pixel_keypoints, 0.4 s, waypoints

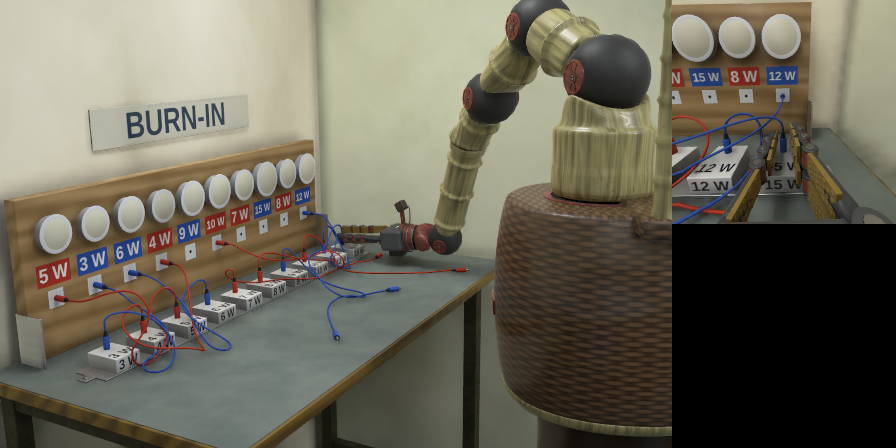R 28 31 2025, -85 -1 52, 51 -22 83, 20. Base. Camera 1309, -3 -98 -22

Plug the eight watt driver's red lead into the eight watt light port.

R565509489520515488528509488 B500500500
